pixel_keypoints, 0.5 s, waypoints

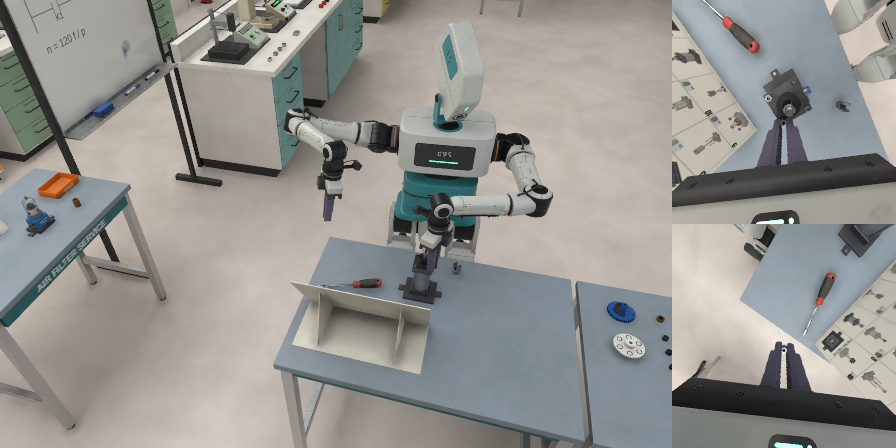R -30 -28 1695, -11 77 63, 21 63 -74, 9. L 319 141 1633, 2 76 65, 62 -52 58, 9. Base. Camera 1348, -3 -76 -65

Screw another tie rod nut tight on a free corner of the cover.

R494444500489484498491489502 L596523500596563494590562506 B500500500
